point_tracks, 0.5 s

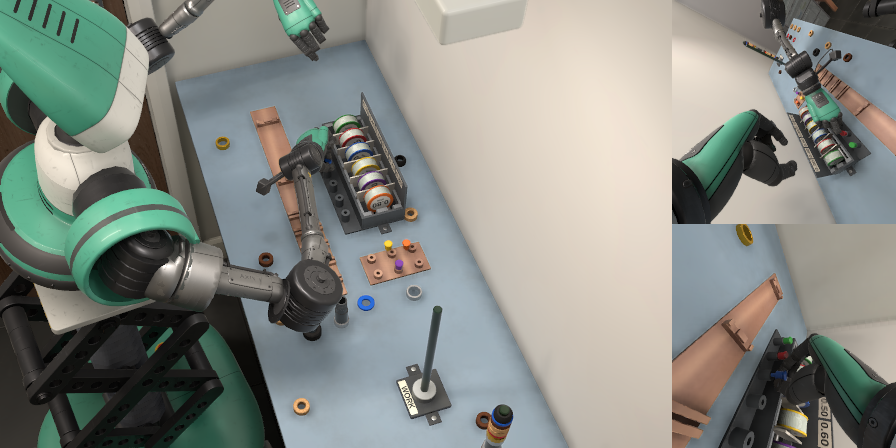R -18 -131 1954, 50 32 81, -32 -80 51, 5, tips 15 36 124, 16 57 125, 5 55 110, -10 43 56, -22 42 51. L -50 -352 1821, 39 45 80, -30 -76 57, 16, tips 15 -25 124, 15 -68 126, 6 -44 74, -10 -40 66, -21 -39 60. Base. Camera 1540, 0 -60 -80
0: (296.9, 139.9, 1.857)
1: (328.3, 166.3, 1.947)
2: (324.6, 157.4, 1.960)
3: (0.015, 0.036, 0.124)
4: (0.016, 0.057, 0.125)
5: (0.005, 0.055, 0.110)
6: (-0.010, 0.043, 0.056)
7: (-0.022, 0.042, 0.051)
10: (283.8, 9.3, 1.725)
11: (307.3, 41.7, 1.832)
12: (312.4, 53.4, 1.811)
13: (0.015, -0.025, 0.124)
14: (0.015, -0.068, 0.126)
15: (0.006, -0.044, 0.074)
16: (-0.010, -0.040, 0.066)
17: (-0.021, -0.039, 0.060)
base: (0.000, 0.000, 0.000)

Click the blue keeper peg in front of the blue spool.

0: (296.4, 148.0, 1.873)
1: (326.6, 174.3, 1.964)
2: (323.7, 167.3, 1.975)
3: (0.022, 0.062, 0.112)
4: (0.021, 0.031, 0.113)
5: (0.005, 0.046, 0.110)
7: (-0.021, 0.041, 0.051)
10: (284.7, 9.4, 1.726)
11: (308.1, 41.8, 1.833)
12: (313.2, 53.4, 1.813)
13: (0.015, -0.026, 0.124)
15: (0.006, -0.043, 0.074)
16: (-0.010, -0.040, 0.065)
